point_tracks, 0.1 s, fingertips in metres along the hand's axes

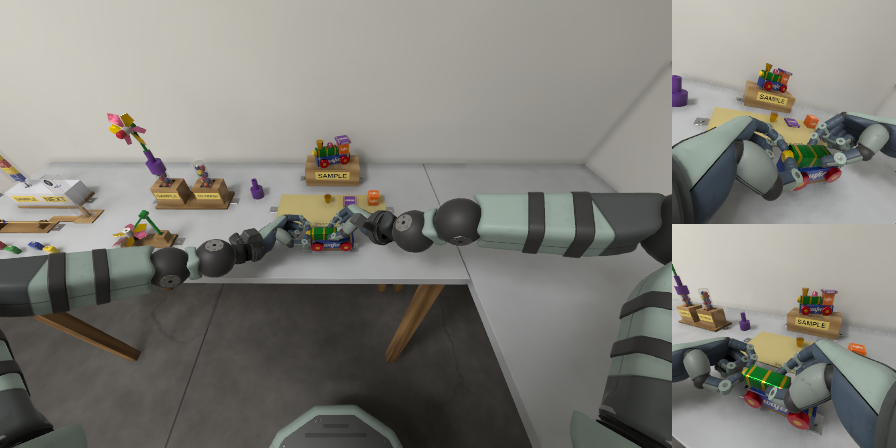R -11 16 553, -74 46 48, -1 -74 68, 9, tips 12 25 104, 13 54 105, 6 38 52, -8 36 47. L -57 23 562, 94 22 27, 3 73 -68, 5, tips 15 -26 90, 16 -50 91, 5 -38 53, -8 -36 47. Base. Head 0 47. Camera 474, 0 -68 -73
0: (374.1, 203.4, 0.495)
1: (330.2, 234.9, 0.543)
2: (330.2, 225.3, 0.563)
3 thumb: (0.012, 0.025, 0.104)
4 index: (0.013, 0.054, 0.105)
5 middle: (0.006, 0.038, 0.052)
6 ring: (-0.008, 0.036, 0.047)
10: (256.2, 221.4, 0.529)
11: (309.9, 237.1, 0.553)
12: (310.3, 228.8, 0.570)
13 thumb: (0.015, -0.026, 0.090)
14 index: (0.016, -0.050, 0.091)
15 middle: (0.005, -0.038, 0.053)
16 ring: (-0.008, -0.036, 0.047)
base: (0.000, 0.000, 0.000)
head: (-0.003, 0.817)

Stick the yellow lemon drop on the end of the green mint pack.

0: (373.2, 203.7, 0.495)
1: (329.4, 233.7, 0.546)
2: (329.4, 227.0, 0.560)
3 thumb: (0.013, 0.038, 0.100)
4 index: (0.015, 0.041, 0.101)
5 middle: (0.005, 0.037, 0.053)
10: (257.3, 221.5, 0.529)
11: (310.9, 236.5, 0.554)
12: (311.3, 229.8, 0.568)
13 thumb: (0.016, -0.034, 0.086)
14 index: (0.017, -0.043, 0.088)
